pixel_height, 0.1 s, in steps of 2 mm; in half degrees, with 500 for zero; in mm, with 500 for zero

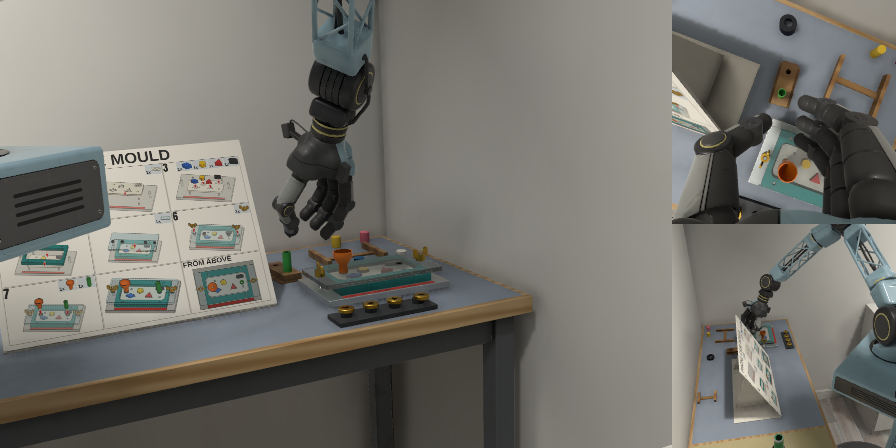R -68 281 1350, -27 90 35, 75 -3 66, 32, tips 0 -28 176, 30 26 178, 0 26 179, -30 27 178. Camera 1198, -1 21 98, 100 5 0

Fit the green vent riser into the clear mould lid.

R295219458503472506501t500501500i500500500m500500500r500500499
